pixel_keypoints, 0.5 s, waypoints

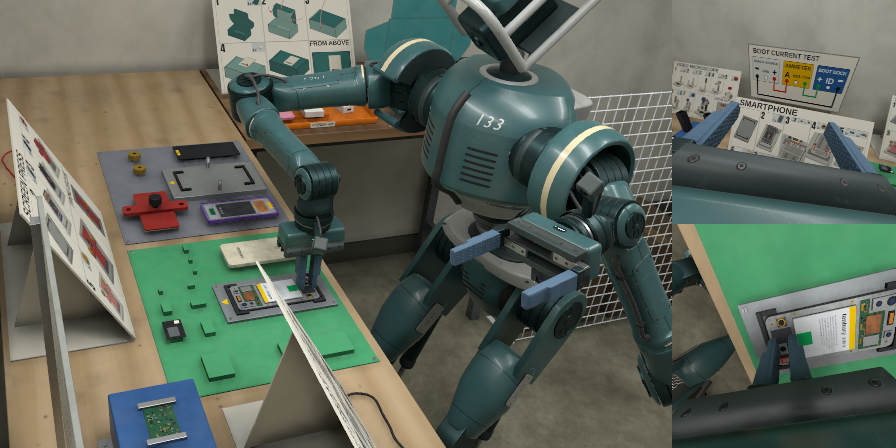R -54 105 1443, -10 85 51, -92 11 -38, 13. L 185 60 919, -84 30 -46, -55 -36 76, 110. Base. Camera 862, 10 -85 -51

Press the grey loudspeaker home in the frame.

R471483490474568487458570488 L726527500618542500695611500
